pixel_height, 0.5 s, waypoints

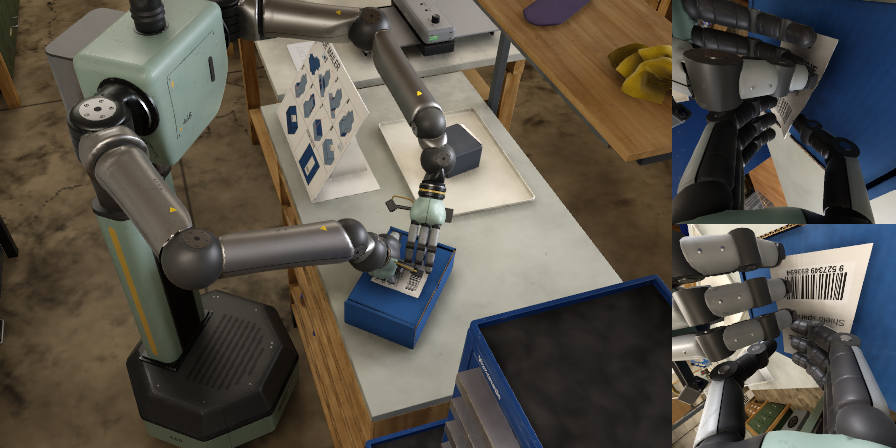R 119 1112 977, 29 75 59, -33 66 -67, 15, tips 0 -17 145, 23 16 147, 0 16 147, -23 16 147. L 176 1113 962, -18 71 -68, 17 70 69, 17, tips 0 19 145, 23 -17 147, 0 -17 147, -23 -16 147. Base. Camera 1225, 0 72 70, 100 1 0

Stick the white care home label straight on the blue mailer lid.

R392260100500500500501t500500500i500500500m500500500r500500500 L417263113500500499501t500500500i500500500m500500500r500500500 B500500500
